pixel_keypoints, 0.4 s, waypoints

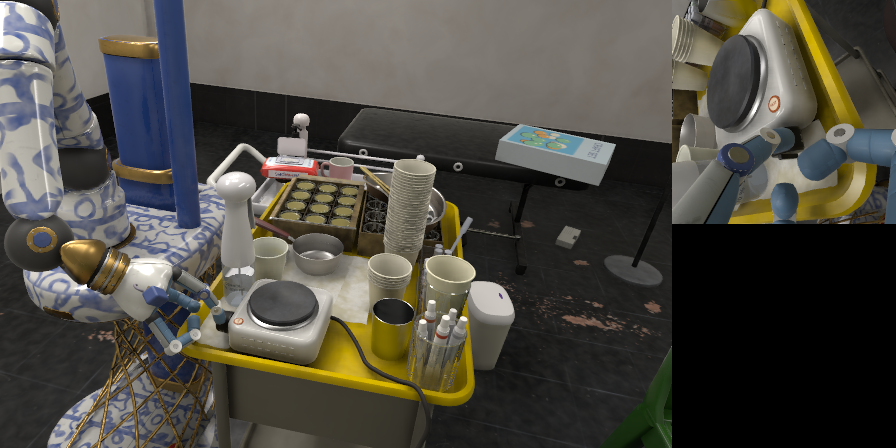R -179 139 707, 75 46 47, -61 75 24, 10, tips 0 1 147, 17 10 108, -16 10 109. Camera 1425, 6 -88 -48

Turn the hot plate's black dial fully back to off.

R311571511391608510379632511t500500500i500500501m500500500
